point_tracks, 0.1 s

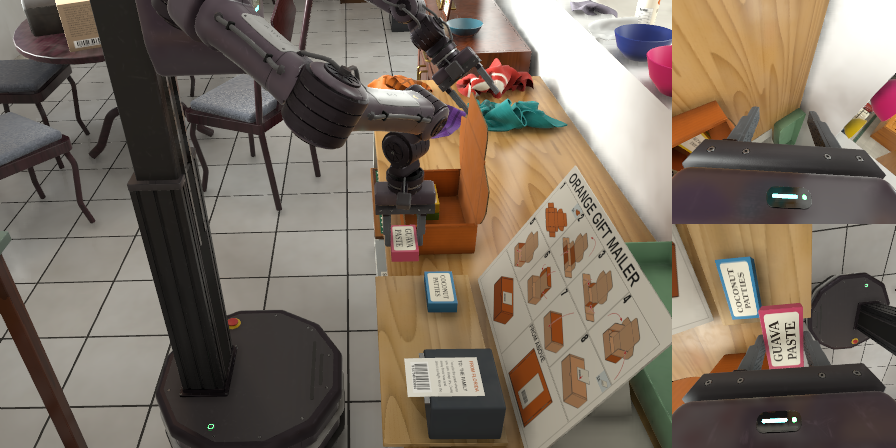R 134 29 1208, 5 82 57, -100 2 5, 51. L 352 -300 1483, 63 77 3, 71 -57 -41, 70. Base. Camera 1560, -4 -82 -57
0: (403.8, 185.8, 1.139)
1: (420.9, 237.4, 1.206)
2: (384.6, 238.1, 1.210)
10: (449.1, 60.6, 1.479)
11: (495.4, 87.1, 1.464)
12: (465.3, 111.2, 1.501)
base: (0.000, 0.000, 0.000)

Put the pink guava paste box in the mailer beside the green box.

0: (414.2, 165.3, 1.186)
1: (428.0, 216.2, 1.253)
2: (397.0, 216.8, 1.256)
10: (449.6, 60.9, 1.481)
11: (495.8, 87.4, 1.466)
12: (465.8, 111.5, 1.503)
